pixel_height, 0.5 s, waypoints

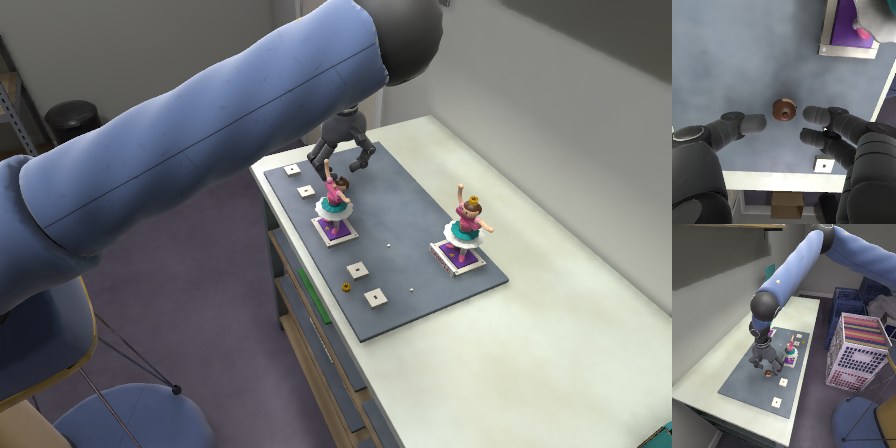R 22 699 917, -2 100 -1, -90 -2 -43, 41, tips 0 -32 159, 15 31 160, -15 31 160. Camera 764, 1 69 72, 100 -1 0

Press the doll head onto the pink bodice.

R341176052501500500501t500500500i500500500m500500500
